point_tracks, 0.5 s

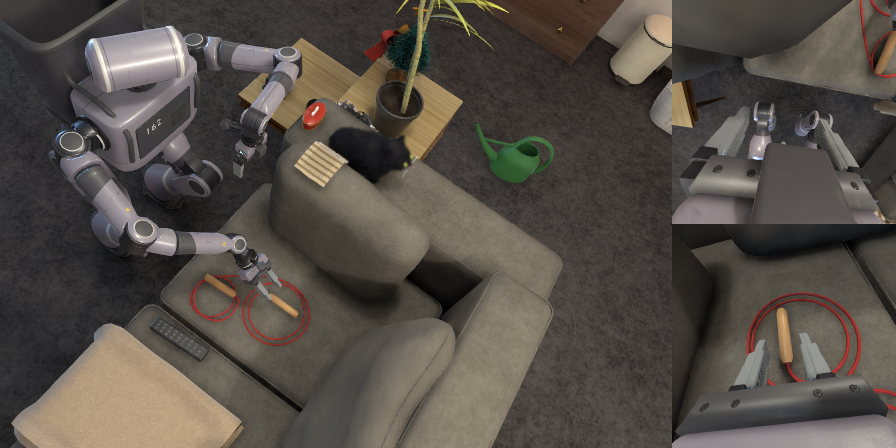R -205 211 1779, 49 73 48, -53 68 -50, 44. L -272 -193 1733, -21 45 87, -55 68 -49, 94. Camera 1754, 21 -45 -87
0: (249.8, 262.8, 1.722)
1: (276.7, 281.5, 1.795)
2: (265.0, 296.3, 1.763)
10: (250.7, 138.6, 1.629)
11: (236.2, 172.7, 1.705)
12: (259.0, 149.8, 1.761)

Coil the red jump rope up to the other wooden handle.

0: (252.1, 266.0, 1.737)
1: (278.7, 284.5, 1.810)
2: (267.0, 299.2, 1.778)
10: (250.8, 138.6, 1.629)
11: (236.2, 172.7, 1.705)
12: (259.1, 149.9, 1.761)
